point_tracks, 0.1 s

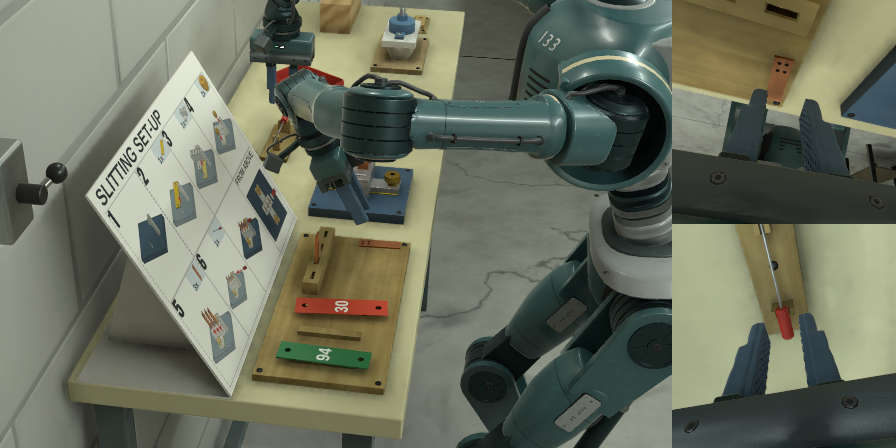R -98 -234 1948, -2 86 52, -99 -9 11, 25. L 37 -22 1624, 43 79 43, 10 -52 85, 28. Base. Camera 891, 1 -86 -52
0: (281.3, 33.8, 1.886)
1: (293.8, 96.6, 1.945)
2: (269.6, 94.7, 1.950)
10: (325.6, 144.2, 1.572)
11: (360.7, 200.8, 1.644)
12: (358.1, 216.7, 1.604)
base: (0.000, 0.000, 0.000)

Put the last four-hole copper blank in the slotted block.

0: (281.3, 33.9, 1.886)
1: (293.8, 96.7, 1.946)
2: (269.6, 94.8, 1.951)
10: (327.8, 150.3, 1.573)
11: (363.2, 206.8, 1.645)
12: (360.7, 222.6, 1.604)
